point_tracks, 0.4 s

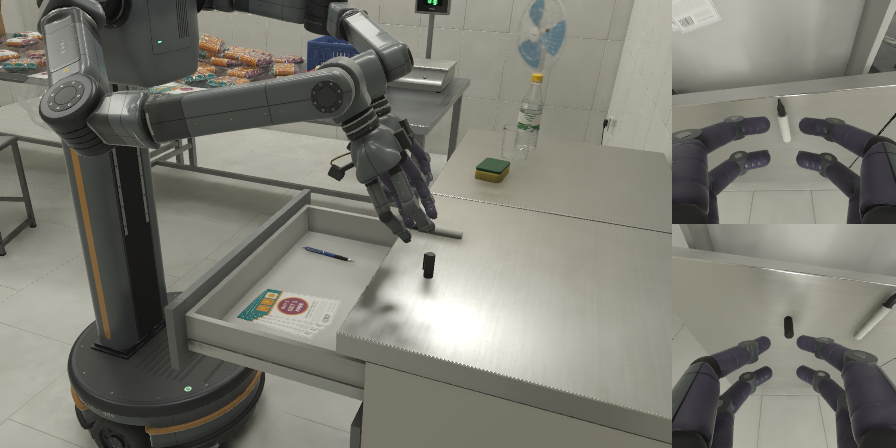R 138 -4 973, 51 82 26, 23 -42 88, 32, tips 22 -25 176, 22 26 176, -22 26 176, -22 -26 176. L 156 -54 1168, 40 90 17, 50 -37 78, 31, tips 22 25 156, 22 -25 156, -22 -25 156, -22 25 156. Camera 670, 3 -90 -44
0: (381.7, 161.0, 0.941)
1: (414.6, 227.1, 0.950)
2: (417.7, 214.4, 0.995)
3: (0.022, -0.025, 0.176)
4: (0.022, 0.026, 0.176)
5: (-0.022, 0.026, 0.176)
6: (-0.022, -0.026, 0.176)
10: (388.8, 142.6, 1.148)
11: (416.2, 192.6, 1.188)
12: (406.5, 200.9, 1.148)
13: (0.022, 0.025, 0.156)
14: (0.022, -0.025, 0.156)
15: (-0.022, -0.025, 0.156)
16: (-0.022, 0.025, 0.156)

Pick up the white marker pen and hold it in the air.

0: (394.3, 165.8, 0.948)
1: (424.7, 232.2, 0.959)
2: (427.4, 219.2, 1.004)
3: (0.022, -0.026, 0.175)
10: (395.2, 149.5, 1.127)
11: (424.3, 197.9, 1.173)
12: (418.0, 207.2, 1.131)
14: (0.022, -0.025, 0.155)
15: (-0.022, -0.025, 0.155)
